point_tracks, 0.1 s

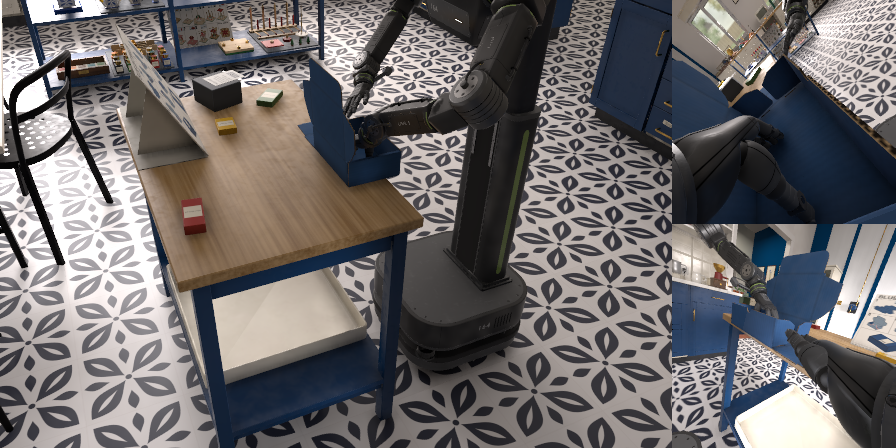R 97 -330 1931, 25 97 2, -57 16 -80, 23, tips 47 87 63, 22 120 81, 3 126 89, -15 122 82, -33 101 74. L 65 -162 1686, -4 80 60, 54 52 -66, 81, tips 12 11 103, 18 -89 104, 3 -90 105, -11 -90 102, -24 -88 86. Base. Camera 1651, 0 -81 -59
0: (356.5, 79.3, 1.929)
1: (369.8, 116.7, 1.948)
2: (362.5, 117.0, 1.914)
3: (0.047, 0.087, 0.063)
4: (0.022, 0.120, 0.081)
5: (0.003, 0.126, 0.089)
6: (-0.015, 0.122, 0.082)
7: (-0.033, 0.101, 0.074)
10: (361.8, 123.7, 1.614)
11: (369.5, 171.9, 1.653)
12: (348.6, 154.9, 1.719)
13: (0.012, 0.011, 0.103)
14: (0.018, -0.089, 0.104)
15: (0.003, -0.090, 0.105)
16: (-0.011, -0.090, 0.102)
17: (-0.024, -0.088, 0.086)
base: (0.000, 0.000, 0.000)

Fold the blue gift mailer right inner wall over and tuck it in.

0: (369.3, 80.8, 1.958)
1: (374.5, 119.6, 1.979)
2: (367.4, 118.4, 1.943)
4: (0.022, 0.120, 0.082)
5: (0.003, 0.128, 0.086)
7: (-0.033, 0.103, 0.071)
10: (361.6, 126.2, 1.617)
11: (369.1, 173.6, 1.658)
12: (349.6, 158.3, 1.719)
13: (0.016, 0.005, 0.105)
15: (0.001, -0.082, 0.107)
